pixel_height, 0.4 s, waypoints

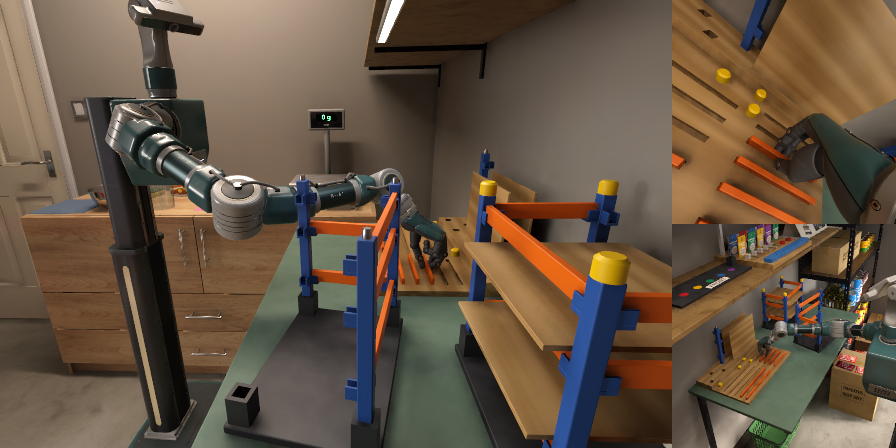R 212 371 817, 2 100 -1, 100 -2 -5, 3, tips 15 38 124, 24 56 125, 7 56 125, -10 41 58, -21 40 52. Base. Camera 400, -1 31 95, 100 2 0

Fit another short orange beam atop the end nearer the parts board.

R423243078499496499497t503520492i498490496m499492496r500500499l500501499 B500500500
